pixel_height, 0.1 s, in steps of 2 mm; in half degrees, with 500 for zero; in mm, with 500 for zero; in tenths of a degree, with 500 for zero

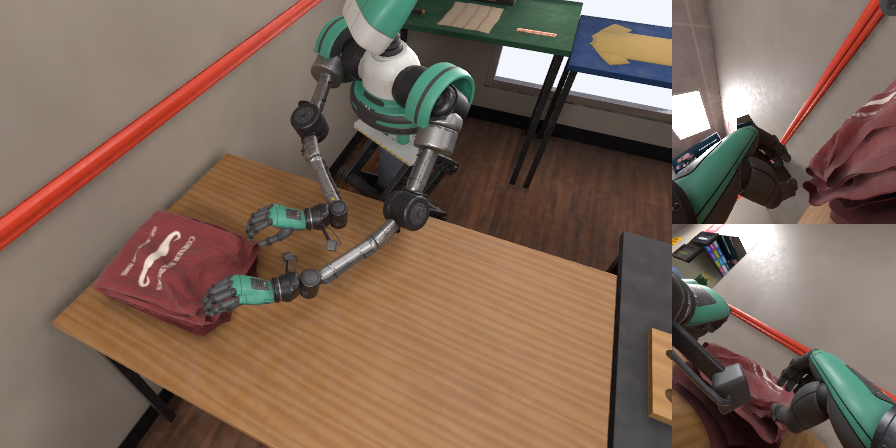R -229 832 708, -79 61 -13, -60 -80 -8, 24, tips 15 27 124, 21 66 125, 4 66 125, -12 67 122, -27 69 110. L -301 836 513, -81 51 -29, 52 85 5, 24, tips 15 -27 124, 21 -66 126, 4 -66 125, -12 -67 122, -27 -69 109. Base. Camera 1746, -2 74 67, 100 3 0

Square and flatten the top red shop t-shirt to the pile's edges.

R256238458500500499508t500495500i500506500m500506500r500506500l500506500 L216304457500500500508t500506500i500494500m500494500r500494500l500495500 B500500500
